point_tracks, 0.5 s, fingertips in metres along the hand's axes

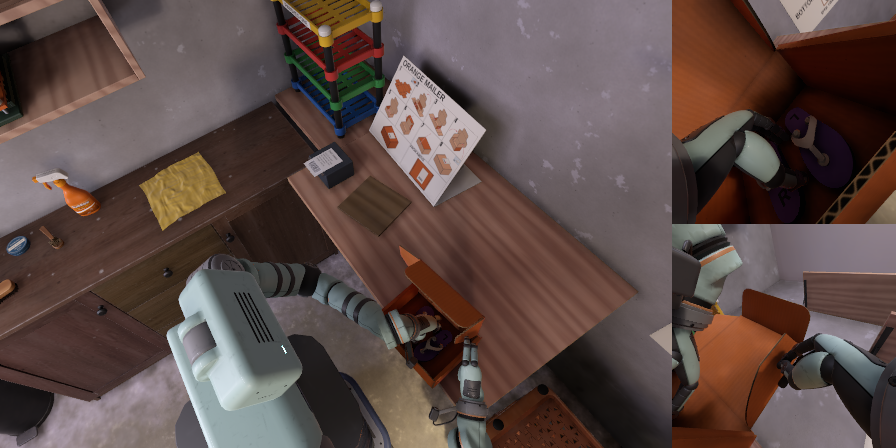R 305 284 933, 22 -58 79, -4 -81 -58, 0, tips 16 56 93, 17 60 105, 4 38 101. L 243 300 1094, 13 54 83, -85 49 -19, 50, tips 12 -9 105, 17 -68 105, 3 -74 105. Base. Camera 1941, -12 -53 -84
0: (468.5, 392.5, 0.839)
1: (465.8, 348.2, 0.939)
2: (467.0, 342.8, 0.927)
3 thumb: (0.016, 0.056, 0.093)
4 index: (0.017, 0.060, 0.105)
5 middle: (0.004, 0.038, 0.101)
10: (427.1, 318.4, 0.994)
11: (413.8, 340.4, 1.088)
12: (434.5, 326.5, 1.101)
13 thumb: (0.012, -0.009, 0.105)
14 index: (0.017, -0.068, 0.105)
15 middle: (0.003, -0.074, 0.105)
base: (0.000, 0.000, 0.000)

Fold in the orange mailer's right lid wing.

0: (463.5, 363.5, 0.865)
1: (461.3, 323.4, 0.966)
2: (462.4, 317.8, 0.954)
3 thumb: (0.015, 0.050, 0.097)
5 middle: (0.004, 0.040, 0.102)
10: (427.0, 319.7, 1.004)
11: (412.3, 342.0, 1.097)
12: (434.7, 327.0, 1.112)
13 thumb: (0.012, -0.006, 0.105)
14 index: (0.017, -0.074, 0.106)
15 middle: (0.004, -0.074, 0.105)
